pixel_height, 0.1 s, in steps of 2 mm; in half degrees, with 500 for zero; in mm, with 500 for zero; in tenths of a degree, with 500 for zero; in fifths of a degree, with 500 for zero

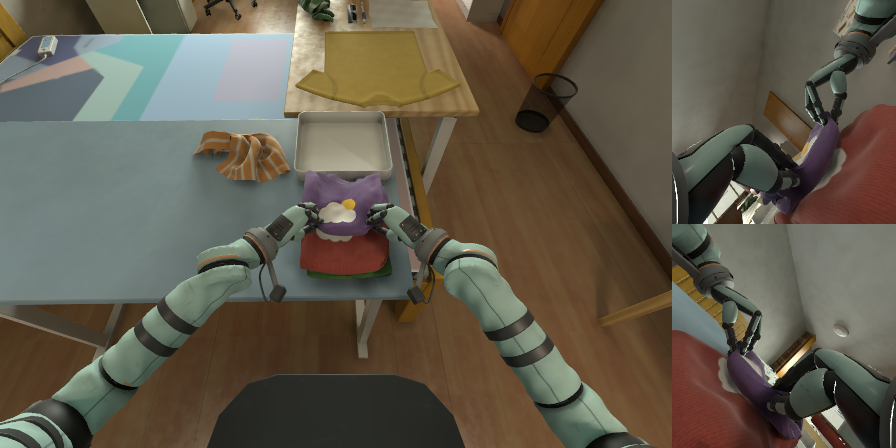R 71 488 329, -47 71 52, -48 -71 53, 2, tips 13 28 105, 19 41 105, 7 44 106. L -38 491 333, 47 71 52, -47 70 -53, 1, tips 12 -29 106, 18 -42 105, 2 -42 107. Base. Head 0 50. Camera 1371, 0 83 55, 100 0 0

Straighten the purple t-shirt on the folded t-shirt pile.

R372223443500500500498t503534483i496478488m496488493 L316223441500500500499t504466483i497520490m503513493 E500499
